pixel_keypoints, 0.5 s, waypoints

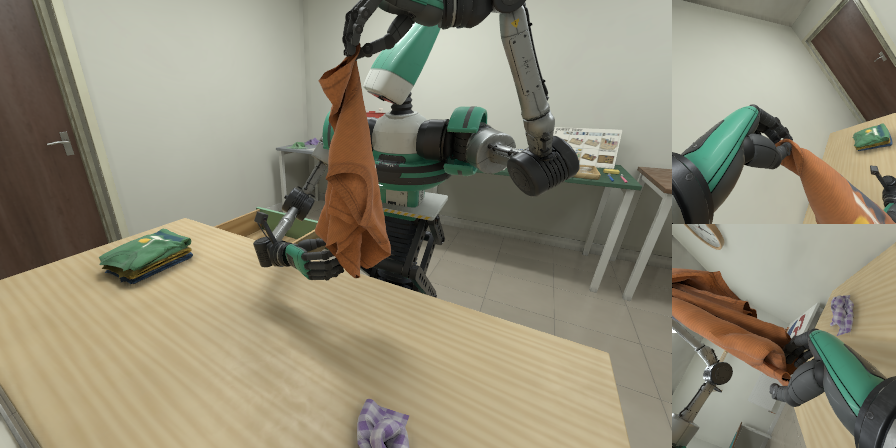R 8 50 702, 97 -26 -3, 7 39 -92, 42, tips 15 18 124, 21 76 125, 4 75 125, -12 76 122, -28 78 109. L 33 -279 504, -67 65 35, 73 66 18, 0, tips 16 -47 121, 22 -59 126, 4 -55 124, -12 -52 122, -28 -54 109. Base. Camera 1286, -1 -92 -38

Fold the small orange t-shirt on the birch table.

R452551500501524496504540505t500504500i500496500m500497500r500493500l500494500 L574146500t501489495i499510496m500503498r500500500l500500500 B500500500
